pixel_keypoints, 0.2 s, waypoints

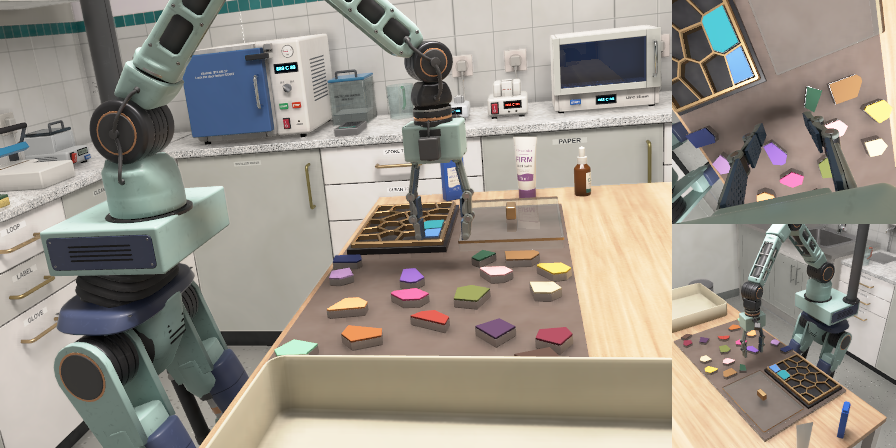R 183 5 1225, 12 95 27, 93 -2 -36, 67. Base. Camera 447, -12 -95 -27

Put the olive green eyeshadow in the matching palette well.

R616422413595534414650532415 B500500500
